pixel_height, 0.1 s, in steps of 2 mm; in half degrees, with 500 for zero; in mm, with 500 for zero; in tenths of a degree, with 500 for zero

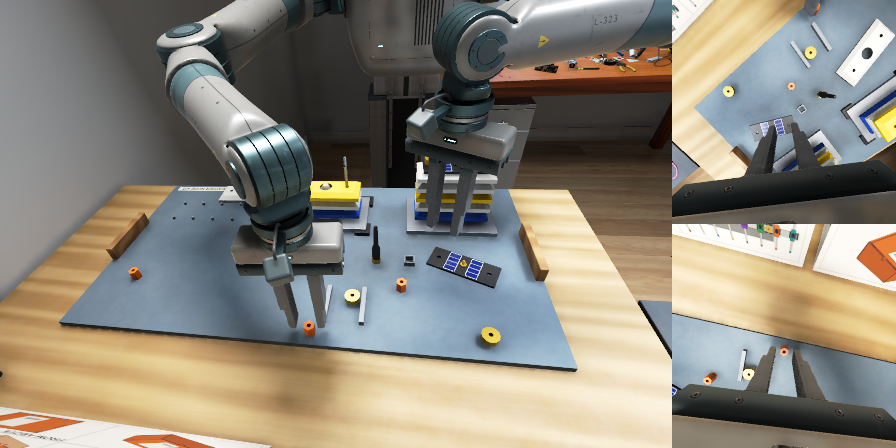R -82 433 305, 0 100 0, -100 0 7, 31. L 140 366 421, -1 100 0, -78 0 63, 28. Base. Camera 1344, -6 64 76, 100 9 0

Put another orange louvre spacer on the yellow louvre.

R308323447500503500500 L444221489500500500500 B500500500
